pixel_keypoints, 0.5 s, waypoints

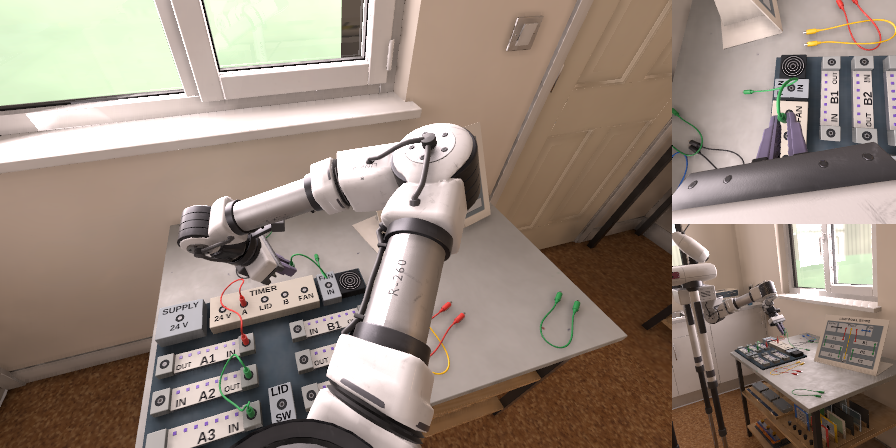R -104 95 657, 49 38 78, 52 59 -62, 10. Base. Camera 669, 0 -72 -69

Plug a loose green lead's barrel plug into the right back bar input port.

R413616459453626460457637468
